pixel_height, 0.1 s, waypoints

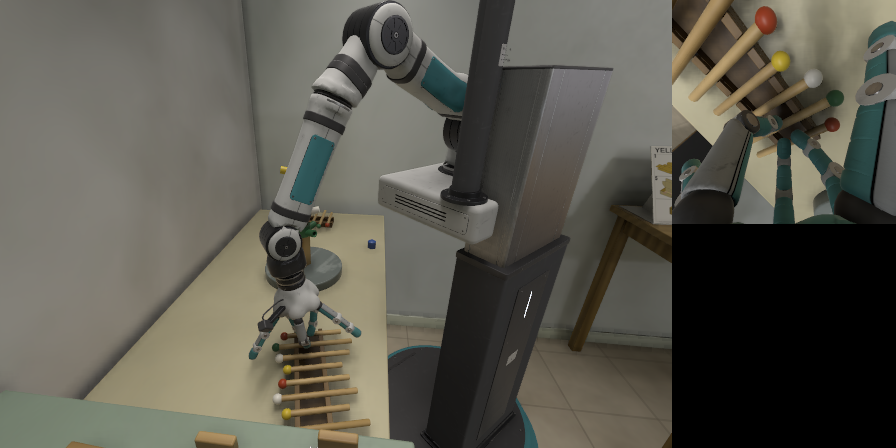R -67 529 560, 16 99 2, -12 0 99, 18, tips 0 -17 147, 113 -37 129, 10 14 147, -10 14 147, -113 -37 129. Base. Camera 576, 0 41 91, 100 0 0

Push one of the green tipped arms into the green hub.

R305340033500500500501t500500500i500500500m500500500r500500500l500500500 B500500500
